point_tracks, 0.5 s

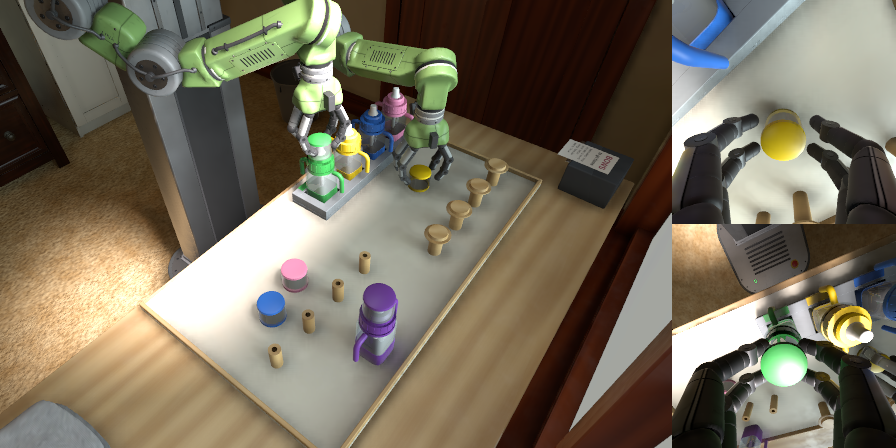R -34 -168 987, 1 70 71, 85 -38 36, 31, tips 20 -23 145, 18 24 146, -18 23 144, -18 -23 145. L 195 -120 1104, 1 69 72, 98 -16 14, 56, tips 18 36 147, 18 -36 147, -18 -36 147, -18 36 147. Base. Camera 760, 0 -69 -72
0: (316.5, 89.6, 0.902)
1: (308.1, 145.8, 0.978)
2: (329.2, 138.0, 0.996)
3: (0.020, -0.023, 0.145)
4: (0.018, 0.024, 0.146)
5: (-0.018, 0.023, 0.144)
6: (-0.018, -0.023, 0.145)
10: (425.9, 127.9, 1.018)
11: (434.9, 169.0, 1.110)
12: (403.6, 173.7, 1.099)
13: (0.018, 0.036, 0.147)
14: (0.018, -0.036, 0.147)
15: (-0.018, -0.036, 0.147)
16: (-0.018, 0.036, 0.147)
base: (0.000, 0.000, 0.000)

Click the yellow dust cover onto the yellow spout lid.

0: (316.8, 89.6, 0.898)
1: (311.2, 144.4, 0.978)
2: (325.9, 138.9, 0.991)
3: (0.018, -0.003, 0.137)
4: (0.018, -0.006, 0.133)
5: (-0.018, -0.006, 0.133)
6: (-0.018, 0.006, 0.133)
10: (426.6, 128.7, 1.017)
11: (435.4, 169.7, 1.109)
12: (404.2, 174.4, 1.098)
15: (-0.018, -0.036, 0.146)
